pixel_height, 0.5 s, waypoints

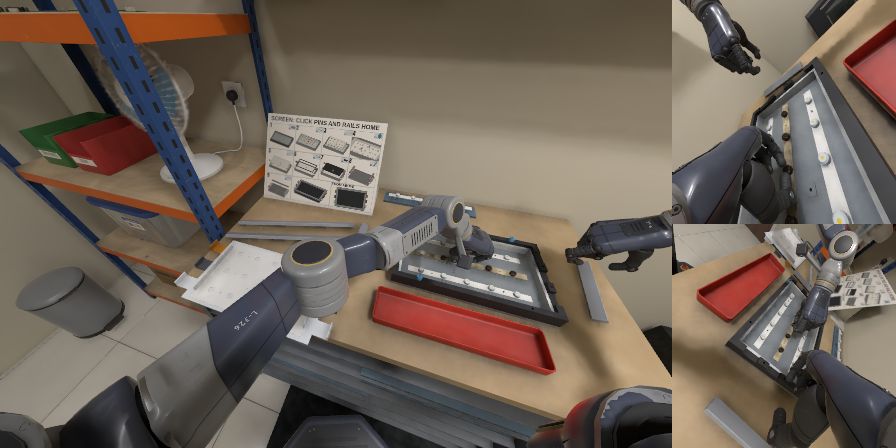R 568 408 300, 21 97 7, -91 17 37, 25, tips 16 19 106, 16 75 108, 6 44 74, -10 40 66, -21 39 60. L 352 493 381, 9 98 18, -100 9 3, 2, tips 17 -33 106, 19 -58 108, 6 -43 65, -10 -41 58, -22 -41 53. Base. Camera 514, 0 68 73, 100 0 0

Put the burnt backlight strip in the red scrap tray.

R591266106500500500500t499499500i500500500m499500500r500500500l500500499 L465258031501500501498t500498498i500504498m500499499r499499499l500500500 B500500500
